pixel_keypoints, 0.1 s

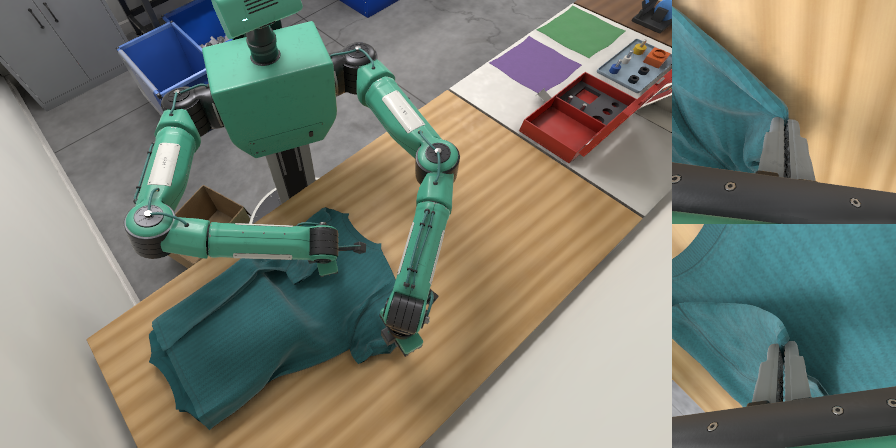R -30 100 1118, 0 26 96, 23 94 -26, 4. L 156 291 1003, 6 51 86, 48 74 -48, 2. Base. Camera 1900, -7 -51 -86

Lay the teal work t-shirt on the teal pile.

R490554499491558499491566502 L564650500562674502559667498 B500500500
